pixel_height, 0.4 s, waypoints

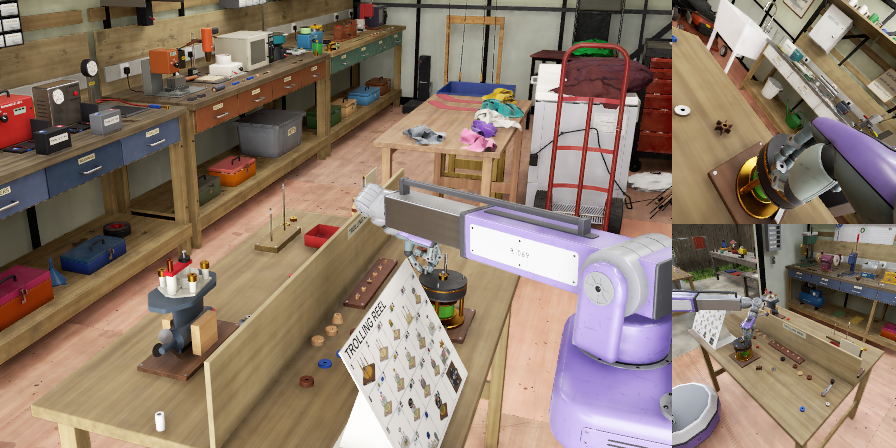R 224 765 1676, 15 99 -2, 99 -15 0, 9, tips 17 36 121, 23 61 122, 6 59 122, -8 29 64, -17 31 56. Base. Camera 907, 0 36 93, 100 0 0

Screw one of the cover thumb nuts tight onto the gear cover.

R424266143496470500502t500499500i500501500m500501500r499500500l500500501 B500500500
